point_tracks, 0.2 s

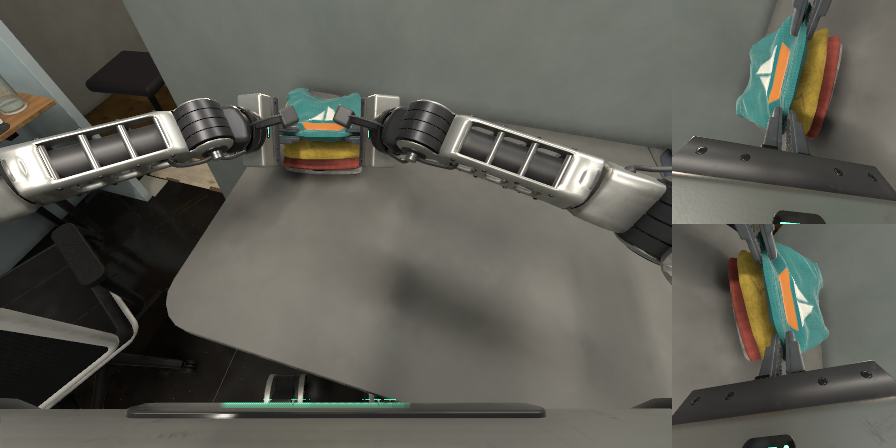R 33 -177 551, -40 -26 88, 1 -96 -27, 7. L -87 -177 552, 42 -25 87, -1 96 28, 7. Base. Head 0 56. Camera 1245, 0 -56 -83
0: (385.4, 131.7, 0.446)
1: (351.3, 140.7, 0.555)
2: (351.6, 126.6, 0.548)
10: (249.6, 130.9, 0.447)
11: (291.3, 140.5, 0.555)
12: (290.8, 126.3, 0.548)
base: (0.000, 0.000, 0.000)
head: (-0.001, 0.980)

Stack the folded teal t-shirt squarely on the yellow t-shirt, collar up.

0: (385.4, 136.5, 0.446)
1: (351.3, 142.1, 0.554)
2: (351.6, 129.1, 0.547)
10: (249.8, 135.4, 0.447)
11: (291.3, 142.3, 0.555)
12: (290.7, 127.6, 0.546)
head: (-0.001, 0.978)
